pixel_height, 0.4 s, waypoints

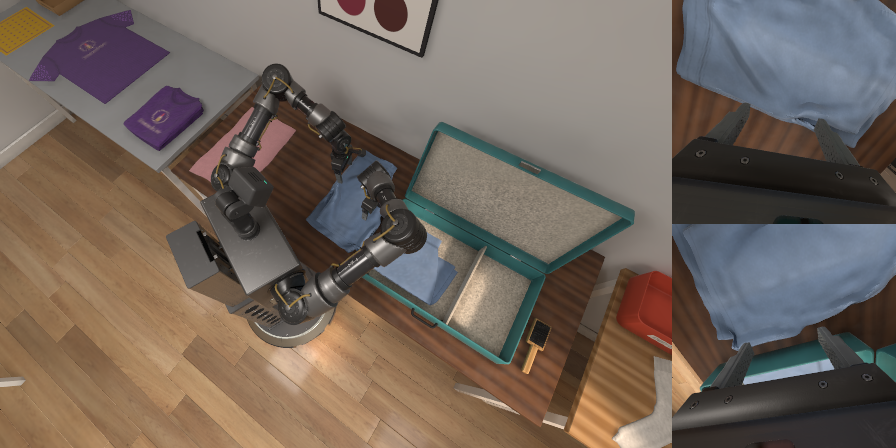R 113 1119 548, -4 100 2, 61 1 79, 90. L 6 1119 727, 11 99 -5, -41 0 -91, 91. Base. Camera 1261, -3 92 40, 100 3 0

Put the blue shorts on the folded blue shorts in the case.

R368205071505495505495 L339185069501521502494 B500500500
